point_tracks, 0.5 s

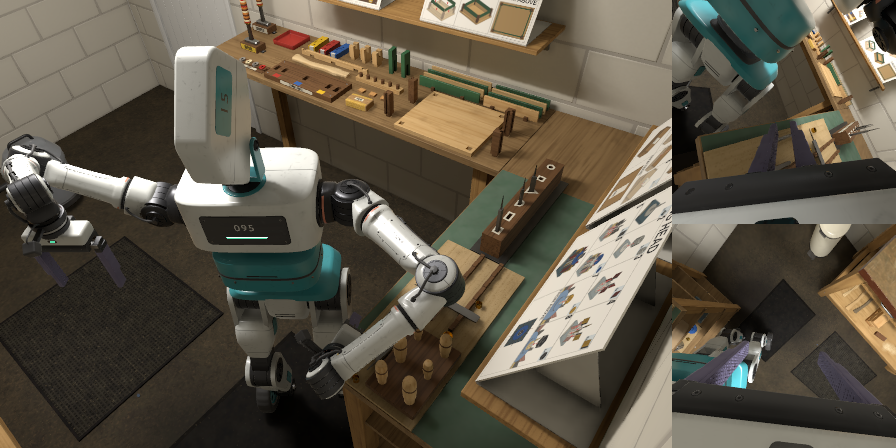R -545 124 1141, 10 70 71, -99 1 13, 128. L 41 242 1260, 24 -25 94, 48 -81 -34, 23. Base. Camera 1182, -10 -70 -71
0: (64.3, 242.5, 1.056)
1: (121.0, 279.0, 1.131)
2: (59.3, 278.6, 1.151)
10: (340.4, 344.8, 1.147)
11: (355.9, 315.2, 1.252)
12: (347.4, 328.2, 1.267)
base: (0.000, 0.000, 0.000)

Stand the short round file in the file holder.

0: (64.2, 242.3, 1.056)
1: (121.0, 278.9, 1.130)
2: (59.3, 278.5, 1.150)
10: (339.6, 342.6, 1.177)
11: (366.0, 318.4, 1.272)
12: (352.1, 323.4, 1.293)
